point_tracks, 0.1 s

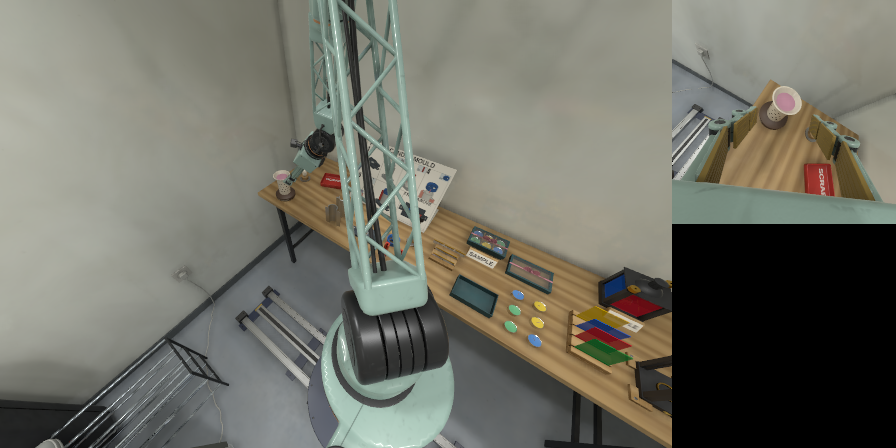R -199 -242 1032, -51 16 84, 33 -87 37, 104. Camera 1586, 0 -66 -75
0: (302.0, 160.1, 0.931)
1: (286.3, 181.2, 1.009)
2: (297.2, 160.1, 1.055)

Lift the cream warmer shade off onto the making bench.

0: (300.4, 166.8, 0.947)
1: (280.1, 181.3, 1.020)
2: (299.7, 167.9, 1.077)
